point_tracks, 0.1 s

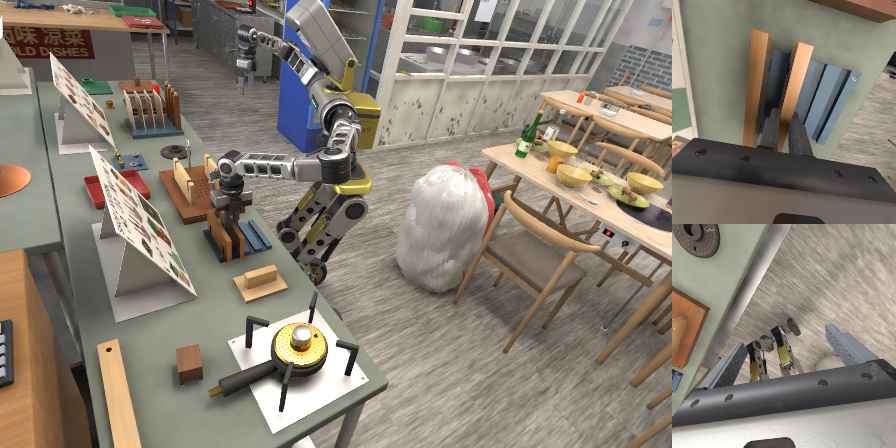R -379 -574 1608, -16 80 57, 13 -56 82, 110. L -321 1 1171, -16 80 57, 82 -21 53, 13. Base. Camera 1603, 16 -80 -58
0: (246.1, 56.9, 1.540)
1: (240.0, 91.1, 1.555)
2: (250.1, 82.9, 1.662)
10: (230.7, 190.1, 1.102)
11: (235.7, 222.3, 1.180)
12: (225.3, 224.6, 1.162)
base: (0.000, 0.000, 0.000)

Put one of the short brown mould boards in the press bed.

0: (246.0, 57.0, 1.540)
1: (240.0, 91.1, 1.555)
2: (250.0, 82.9, 1.662)
10: (230.7, 184.0, 1.090)
11: (233.7, 217.3, 1.165)
12: (227.4, 218.7, 1.154)
